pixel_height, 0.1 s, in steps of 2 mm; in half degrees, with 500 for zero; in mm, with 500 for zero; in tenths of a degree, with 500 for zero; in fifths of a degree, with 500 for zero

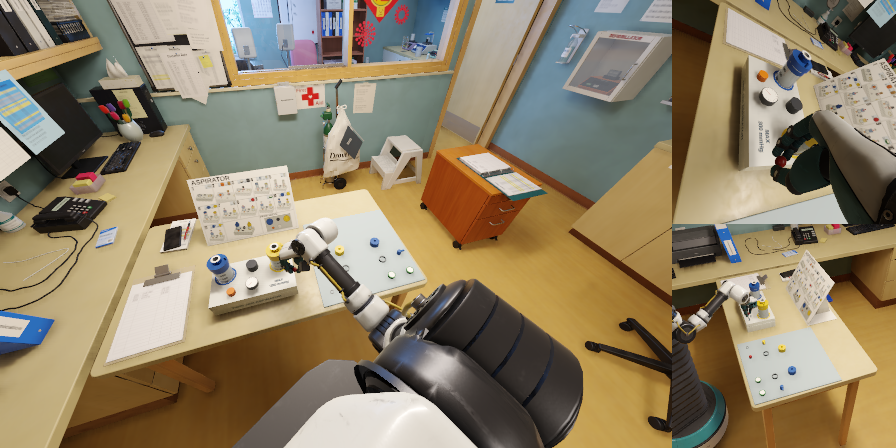R -144 653 431, 0 100 0, -97 0 24, 10, tips 15 32 125, 24 56 125, 7 59 125, -10 41 61, -22 40 56. Base. Head -43 45. Camera 1562, 0 71 70, 100 0 0

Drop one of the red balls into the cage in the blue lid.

R277263466500500500490t501505499i499498499m500497499r500500500l500500500 B500500500
